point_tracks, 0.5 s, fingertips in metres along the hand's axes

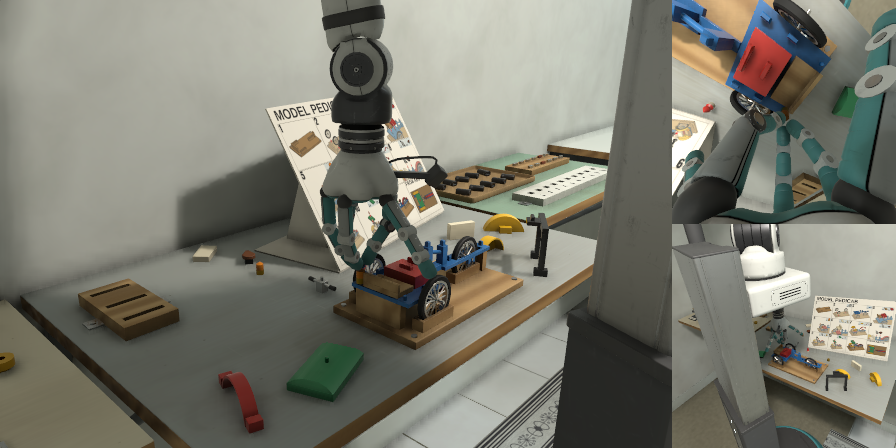R 33 44 802, 0 95 31, -91 14 -40, 5, tips 0 -10 147, 113 -37 129, 7 8 148, -7 8 147, -112 -36 129. Base. Camera 388, 0 -95 -31
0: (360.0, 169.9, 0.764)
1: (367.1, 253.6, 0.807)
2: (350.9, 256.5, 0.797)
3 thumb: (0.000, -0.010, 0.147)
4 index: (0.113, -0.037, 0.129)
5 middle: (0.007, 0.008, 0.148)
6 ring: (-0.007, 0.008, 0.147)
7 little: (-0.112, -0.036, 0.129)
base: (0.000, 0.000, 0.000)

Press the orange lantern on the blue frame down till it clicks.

0: (360.1, 174.1, 0.766)
1: (369.4, 257.0, 0.810)
2: (348.7, 260.8, 0.797)
3 thumb: (0.000, 0.017, 0.130)
4 index: (0.107, -0.035, 0.134)
5 middle: (-0.013, -0.017, 0.134)
6 ring: (0.011, -0.015, 0.132)
7 little: (-0.109, -0.035, 0.132)
